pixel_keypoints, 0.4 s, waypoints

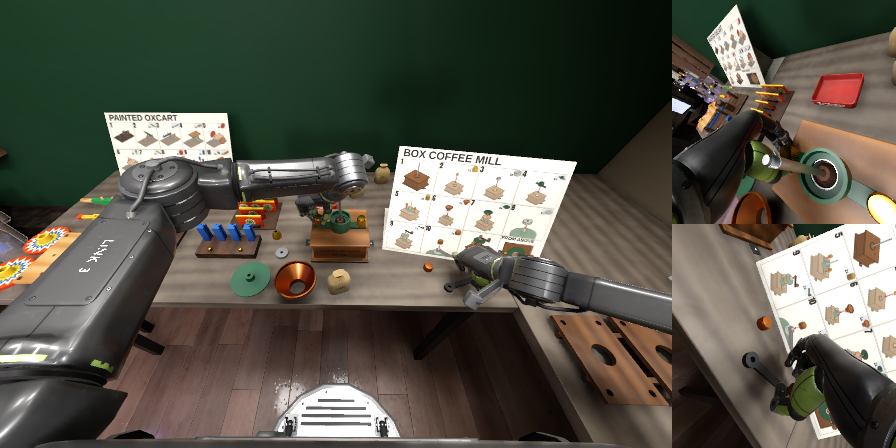R 350 140 593, 31 57 76, -33 -69 65, 16, tips 18 25 107, 17 68 108, 6 44 74, -10 40 66, -21 39 60. L -49 -18 625, 0 69 73, 78 45 -42, 16, tips 13 -31 124, 24 -63 126, 6 -61 125, -9 -40 59, -21 -40 53. Base. Head 0 47. Camera 557, 0 -69 -73

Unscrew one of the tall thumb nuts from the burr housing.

R638546500636588495625567504t500501500i500500500m500500500r500500500l500500500 L479436500484498487479480514t501507500i500494500m500492500r500500504l500500503 B500500500
